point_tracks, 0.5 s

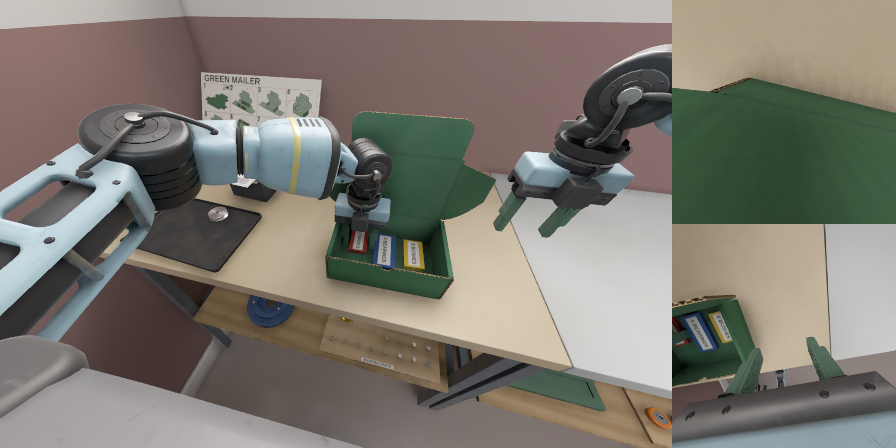R 322 3 385, 1 70 71, 98 14 -16, 62. L 56 41 546, 0 72 70, 98 14 -15, 52. Base. Head 12 45. Camera 435, 0 -71 -71
0: (575.2, 162.1, 0.299)
1: (496.7, 221.4, 0.391)
2: (549.4, 228.3, 0.378)
10: (362.0, 201.1, 0.462)
11: (372.7, 242.1, 0.540)
12: (343.3, 237.5, 0.551)
base: (0.000, 0.000, 0.000)
head: (0.208, 0.785)

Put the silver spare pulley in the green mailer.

0: (575.3, 162.1, 0.299)
1: (496.8, 221.4, 0.391)
2: (549.5, 228.3, 0.378)
10: (363.0, 188.6, 0.440)
11: (374.1, 233.1, 0.519)
12: (343.4, 228.5, 0.529)
